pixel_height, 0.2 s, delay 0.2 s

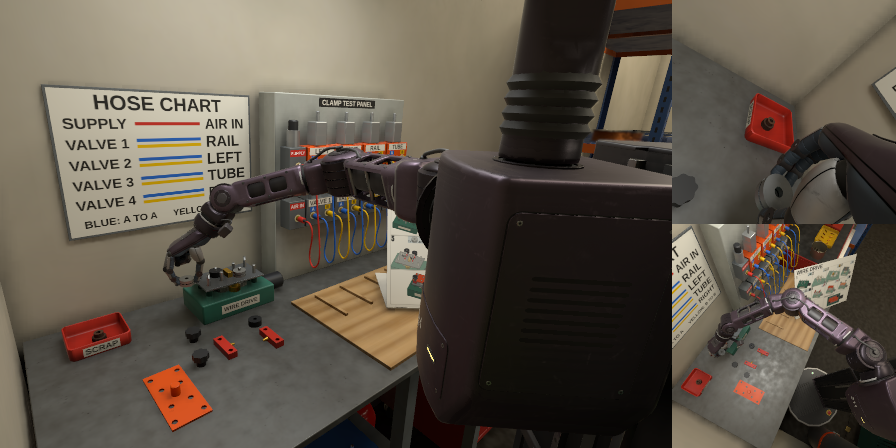R -315 380 758, 0 100 0, -96 0 -27, 25, tips 12 19 105, 20 56 106, 5 55 105, -8 34 50, -17 33 45. Base. Camera 497, 1 30 95, 100 -4 0

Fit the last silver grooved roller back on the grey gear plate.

R213262131500495500485t501512498i499493498m500496499r500500498l500501499 B500500500
